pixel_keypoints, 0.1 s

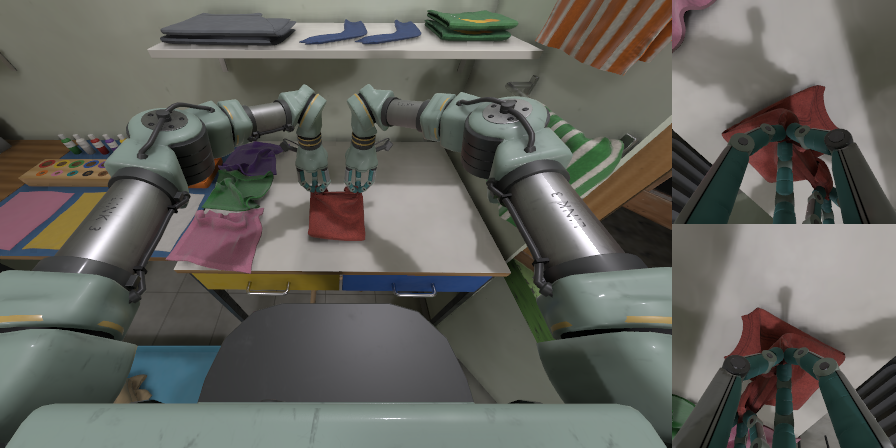R 69 -114 691, 0 61 79, 1 79 -61, 2, tips 0 -9 147, 6 4 148, -9 5 148. L -66 -113 690, 0 61 79, -1 -79 61, 4, tips 0 12 145, 5 -3 146, -12 -5 145. Base. Head 0 50. Camera 1315, 0 -64 -77

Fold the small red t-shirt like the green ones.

R524406553520442560520457542t500523485i472482475m529483476 L476406554479445554479456548t500482490i475515479m524512483 B500500500 E499500
